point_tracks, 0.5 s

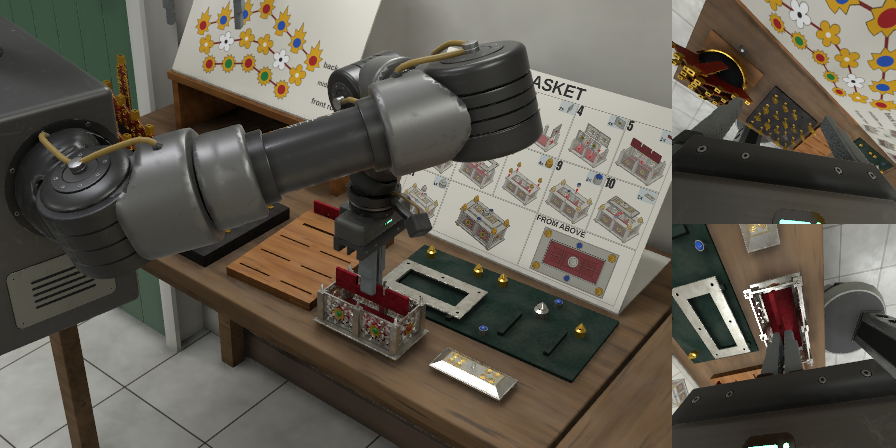R 48 80 1217, 0 85 52, -61 41 -67, 4. L -224 -351 1525, 0 85 52, 98 10 -17, 110. Base. Camera 788, 1 -85 -52
0: (372.6, 205.8, 1.154)
1: (375.6, 277.5, 1.225)
2: (365.3, 285.6, 1.209)
10: (198.4, -53.4, 1.462)
11: (240.4, 20.3, 1.514)
12: (167.8, 15.2, 1.536)
base: (0.000, 0.000, 0.000)

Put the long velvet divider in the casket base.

0: (372.6, 213.8, 1.161)
1: (374.9, 285.4, 1.230)
2: (366.2, 292.2, 1.217)
10: (198.4, -53.4, 1.463)
11: (240.4, 20.3, 1.514)
12: (167.7, 15.3, 1.536)
